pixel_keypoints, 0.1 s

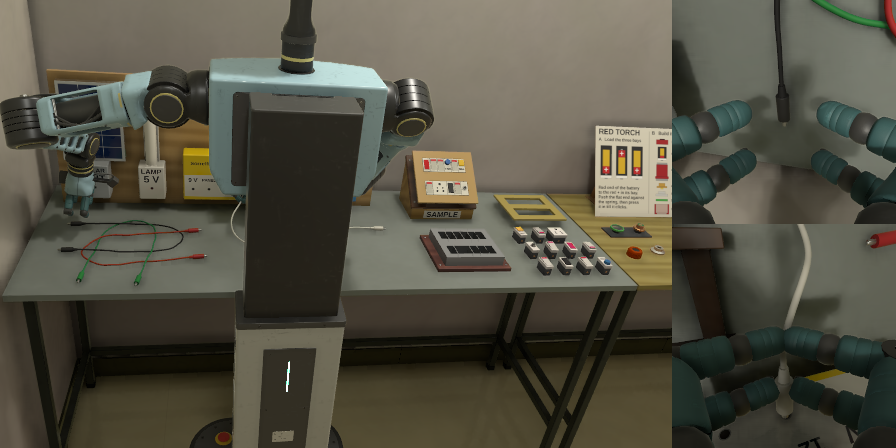R -273 -62 1709, -43 82 38, -89 -30 -36, 0, tips 19 -5 108, 19 6 108, -19 10 107, -19 -10 107. L -675 -32 1597, -27 75 60, 14 65 -75, 36, tips 19 26 111, 19 -26 111, -19 -26 111, -19 26 111. Base. Camera 874, 10 -87 -49

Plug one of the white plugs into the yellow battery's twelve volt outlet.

R419411502t500510491i500485486m500486488r500515488 L246426500243491498247469502t500500500i500499500m500499500r500501500 B500500500
